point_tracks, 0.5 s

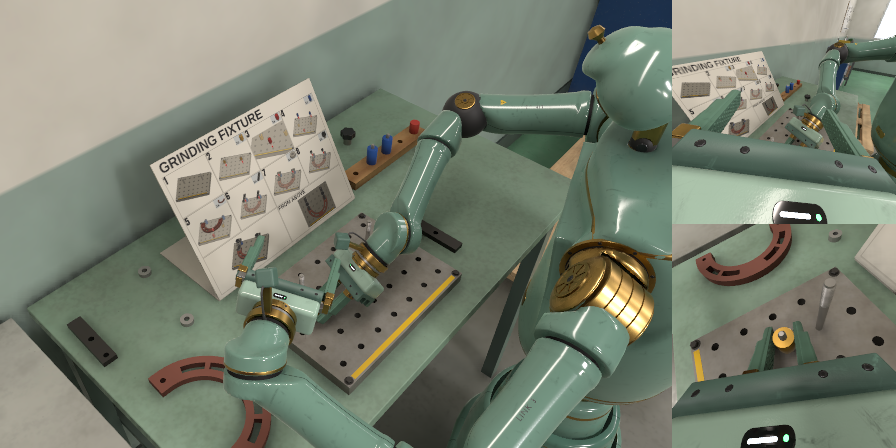R -33 164 1143, -70 70 11, -52 -61 60, 25. L -59 49 919, 20 -62 75, 96 29 -2, 110. Base. Camera 960, 3 -72 -70
0: (362.5, 265.5, 1.129)
1: (323.5, 318.1, 1.129)
2: (311.6, 301.5, 1.156)
10: (273.8, 313.9, 0.829)
11: (336.9, 268.0, 0.918)
12: (255.1, 243.1, 0.920)
base: (0.000, 0.000, 0.000)

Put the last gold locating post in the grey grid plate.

0: (362.2, 265.7, 1.131)
1: (324.7, 320.2, 1.128)
2: (310.1, 299.8, 1.161)
10: (273.5, 313.9, 0.829)
11: (336.7, 268.0, 0.918)
12: (254.8, 243.2, 0.921)
base: (0.000, 0.000, -0.001)
